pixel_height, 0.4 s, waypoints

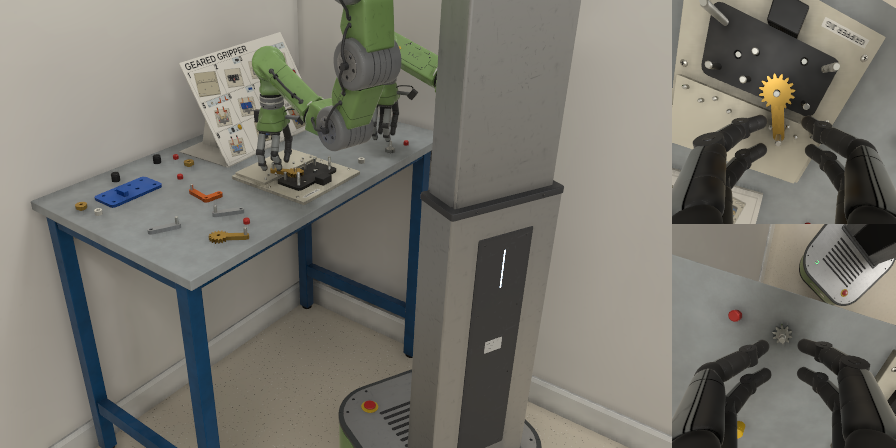R 132 721 1857, 0 100 0, -35 0 -94, 31, tips 19 -23 147, 18 23 147, -18 23 147, -18 -23 146. L -159 721 1664, 2 100 0, -28 1 -96, 37, tips 19 26 146, 18 -27 146, -18 -28 146, -18 34 147. Base. Camera 776, 0 48 88, 100 1 0

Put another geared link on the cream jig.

R383132055500500500501t500500500i500500500m500500500r500500500 L248169066500573501501t500500500i500500500m500501500r500494500 B500500500
